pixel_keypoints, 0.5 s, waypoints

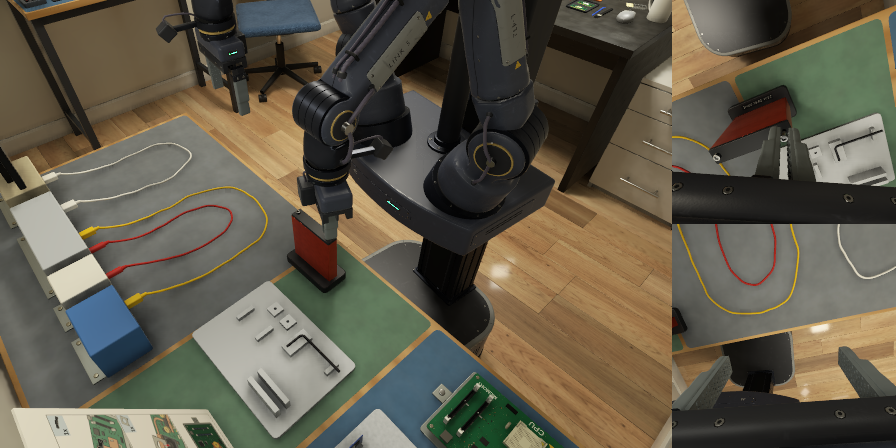R -208 -255 883, 1 69 72, -57 -59 57, 110. L -11 8 754, 1 69 73, 27 70 -67, 7. Base. Camera 699, -1 -69 -72

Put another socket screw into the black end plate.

R382216499409328499380286499 L491432511495518513492505506 B500500500
